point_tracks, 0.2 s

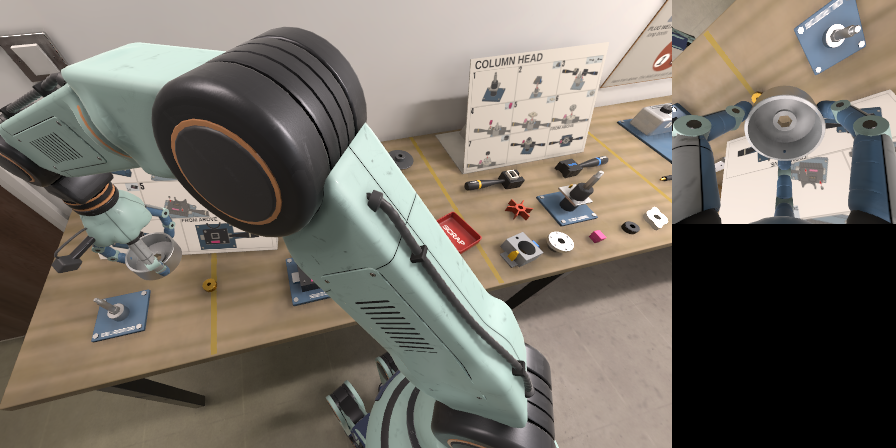R -346 54 546, 2 59 81, -67 -59 45, 79, tips 0 -47 146, 42 24 146, -40 24 146. Base. Head -33 54. Camera 1466, 0 -59 -81
0: (110.5, 212.5, 0.449)
1: (162.1, 269.1, 0.524)
2: (141.8, 235.7, 0.568)
3: (0.000, -0.047, 0.146)
4: (0.042, 0.024, 0.146)
5: (-0.040, 0.024, 0.146)
base: (0.000, 0.000, 0.000)
head: (-0.577, 0.943)

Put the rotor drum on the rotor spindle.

0: (68.0, 222.9, 0.435)
1: (123.6, 277.2, 0.514)
2: (110.7, 245.5, 0.552)
3: (0.000, -0.010, 0.134)
4: (-0.003, -0.004, 0.124)
5: (0.005, -0.002, 0.124)
head: (-0.575, 0.943)
